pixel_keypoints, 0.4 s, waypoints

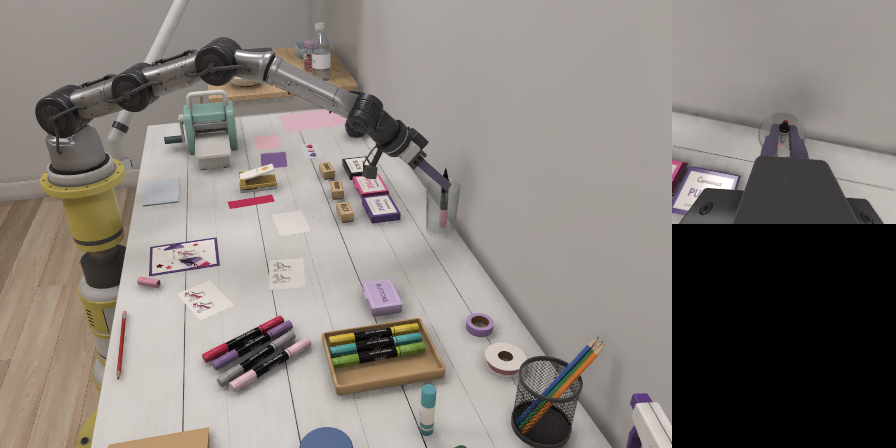R 222 -89 1275, 70 50 52, 30 45 -84, 14. Camera 702, -3 -86 -51

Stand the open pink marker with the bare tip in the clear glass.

R568391502600432507610446497
